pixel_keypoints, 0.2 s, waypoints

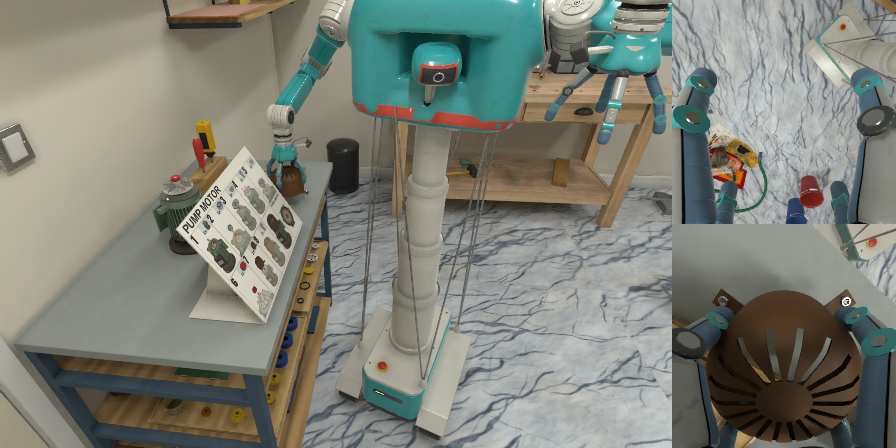R -166 -155 1330, 2 83 56, -28 54 -79, 103, tips 0 -59 124, 59 0 123, 0 58 124, -58 0 123. L 415 -162 612, 3 83 56, -89 -24 40, 126, tips 0 73 123, 73 0 123, 0 -73 123, -73 0 123. Base. Camera 1528, -3 -83 -56

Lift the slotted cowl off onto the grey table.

R449398518458435512446457522t500528499i454498493m501456493r545498492 L793220501711336501819355501 B500500500
